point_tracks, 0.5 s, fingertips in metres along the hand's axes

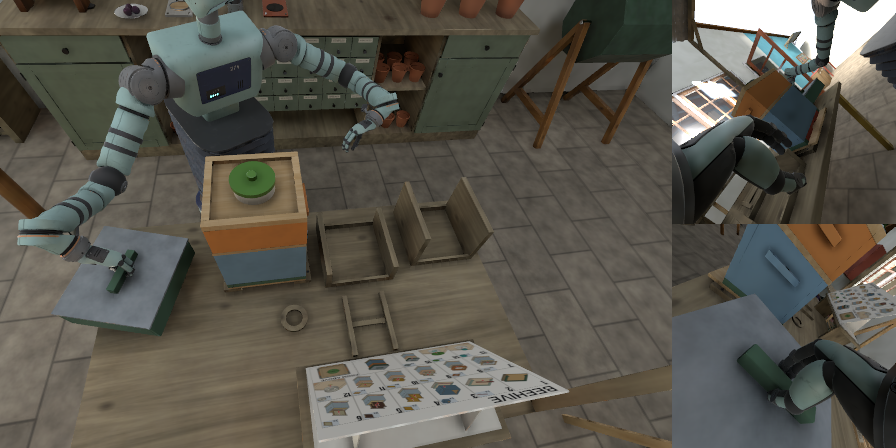R -571 124 884, -8 56 82, 99 16 -1, 16, tips 12 25 104, 20 53 105, 4 53 104. L 49 -272 1177, -39 77 50, 55 -24 80, 37, tips 12 -14 104, 20 -64 105, 5 -64 105. Base. Camera 985, 8 -56 -82
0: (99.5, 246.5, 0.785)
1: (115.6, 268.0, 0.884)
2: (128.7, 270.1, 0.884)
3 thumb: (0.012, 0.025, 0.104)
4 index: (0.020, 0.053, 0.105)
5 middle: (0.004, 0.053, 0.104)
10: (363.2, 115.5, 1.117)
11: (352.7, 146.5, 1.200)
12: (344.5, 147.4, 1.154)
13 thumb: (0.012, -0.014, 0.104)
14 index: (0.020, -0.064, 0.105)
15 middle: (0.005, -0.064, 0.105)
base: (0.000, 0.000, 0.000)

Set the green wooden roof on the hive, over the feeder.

0: (90.6, 237.7, 0.752)
1: (111.3, 261.2, 0.851)
2: (119.1, 262.9, 0.850)
3 thumb: (0.015, 0.055, 0.090)
4 index: (0.018, 0.037, 0.098)
5 middle: (0.004, 0.038, 0.097)
10: (363.2, 115.6, 1.117)
11: (352.7, 146.7, 1.200)
12: (344.5, 147.5, 1.154)
13 thumb: (0.013, -0.015, 0.105)
14 index: (0.020, -0.063, 0.105)
